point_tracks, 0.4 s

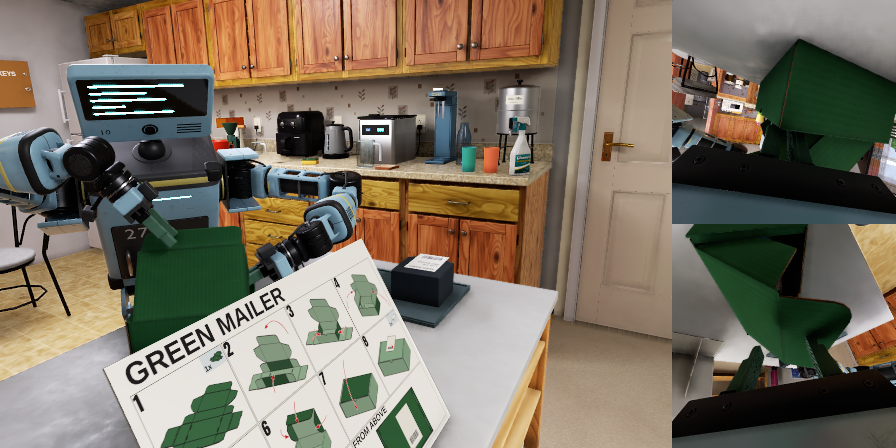R -342 25 951, 59 72 37, -30 -23 93, 60. L -224 136 1032, -84 48 -27, 40 21 -89, 11. Base. Camera 469, -3 -97 -25
0: (124.3, 192.1, 0.907)
1: (168.1, 240.4, 0.914)
2: (169.3, 230.6, 0.988)
10: (281.1, 257.1, 1.064)
11: (236.0, 286.3, 1.019)
12: (233.1, 281.8, 1.046)
base: (0.000, 0.000, 0.000)

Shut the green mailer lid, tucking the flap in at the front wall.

0: (137.8, 201.6, 0.920)
1: (175.4, 253.4, 0.926)
2: (175.9, 242.9, 0.999)
10: (280.9, 256.9, 1.064)
11: (235.8, 286.1, 1.018)
12: (232.9, 281.6, 1.046)
